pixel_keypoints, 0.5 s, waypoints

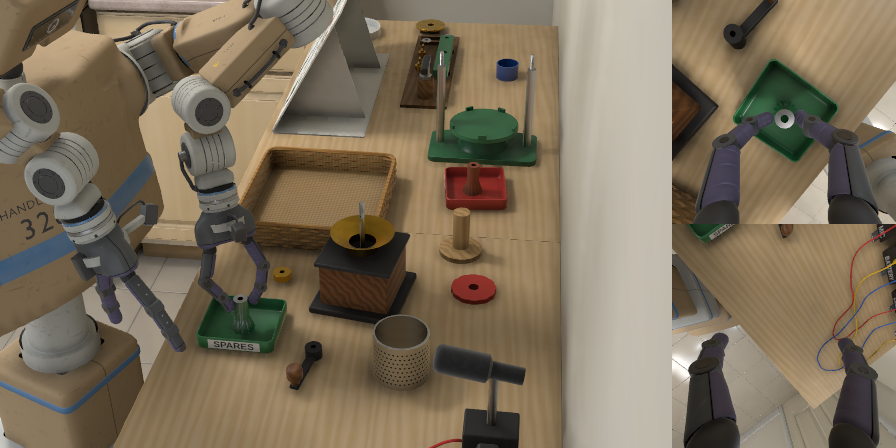R -241 130 1347, 32 82 47, 66 16 -73, 126, tips 0 -74 146, 0 74 147. L -146 114 1631, 18 94 28, -89 27 -37, 23, tips 0 19 147, 0 -20 147. Base. Camera 1025, -3 -84 -54

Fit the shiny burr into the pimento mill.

R269537500 L388501501398615503411608498t500485494i500521492 B500500500
